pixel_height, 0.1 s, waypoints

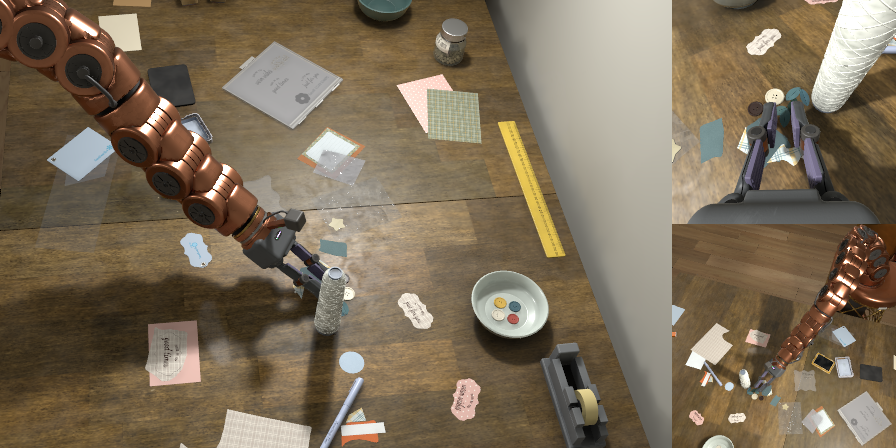R 87 1207 779, 79 53 -32, -38 0 -93, 16. Camera 1234, 7 80 59, 100 -9 0

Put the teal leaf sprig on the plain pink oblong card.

R321281026
